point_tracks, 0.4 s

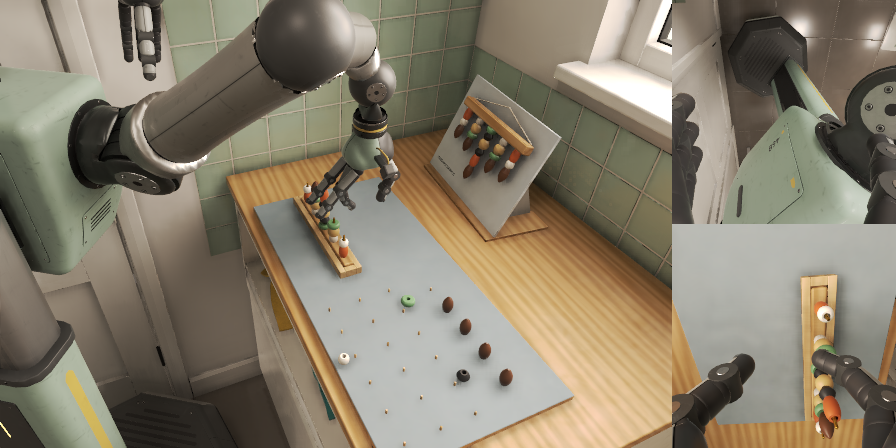R 57 -49 973, -1 77 64, -92 25 -31, 44, tips 0 -32 145, 23 102 129, 0 29 147, -23 103 129. L -311 -267 835, -8 89 45, 38 44 -81, 126, tips 0 76 145, 23 -74 147, 0 -74 147, -23 -74 147. Camera 728, 1 -78 -63
0: (367.9, 142.8, 0.896)
1: (379.8, 193.5, 0.983)
2: (349.6, 201.4, 0.963)
3: (0.000, -0.032, 0.145)
4: (0.023, 0.102, 0.129)
5: (0.000, 0.029, 0.147)
6: (-0.023, 0.103, 0.129)
10: (137.7, -21.2, 0.781)
11: (148.2, 68.7, 0.776)
12: (141.5, 52.2, 0.894)
13: (0.000, 0.076, 0.145)
14: (0.023, -0.074, 0.147)
15: (0.000, -0.074, 0.147)
16: (-0.023, -0.074, 0.147)

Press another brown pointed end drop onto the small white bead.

0: (409.9, 179.5, 0.862)
1: (417.9, 229.4, 0.948)
2: (387.5, 238.1, 0.928)
5: (0.000, 0.030, 0.147)
6: (-0.023, 0.102, 0.130)
10: (137.7, -21.1, 0.781)
11: (148.4, 68.9, 0.776)
12: (141.5, 52.3, 0.894)
